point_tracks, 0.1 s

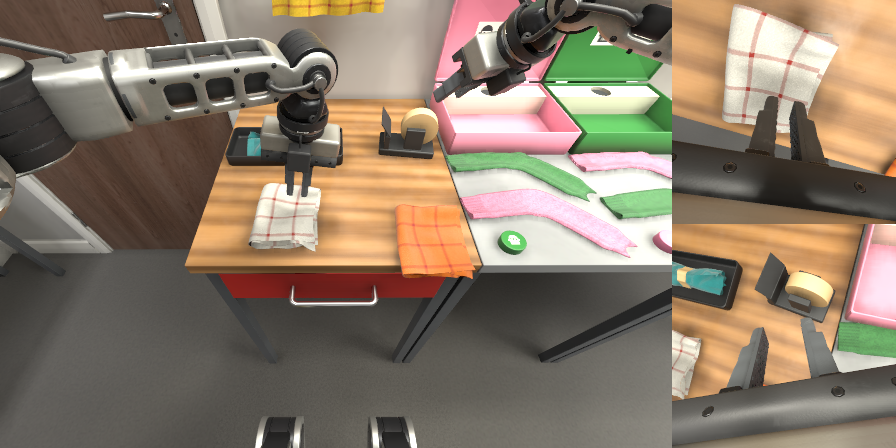R 194 -223 499, -31 7 95, 90 -31 31, 34. L -67 -63 517, -15 60 78, 99 9 12, 14. Base. Head 0 52. Camera 1251, 0 -62 -79
0: (513.3, 44.9, 0.385)
1: (437.9, 93.1, 0.490)
2: (462.6, 87.6, 0.507)
10: (300.9, 127.8, 0.423)
11: (306.3, 187.8, 0.519)
12: (286.9, 185.7, 0.515)
base: (0.000, 0.000, 0.000)
head: (0.000, 0.908)

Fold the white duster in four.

0: (513.2, 44.8, 0.385)
1: (437.9, 93.1, 0.490)
2: (462.6, 87.5, 0.507)
10: (286.4, 125.9, 0.421)
11: (299.4, 186.4, 0.517)
12: (279.9, 185.3, 0.515)
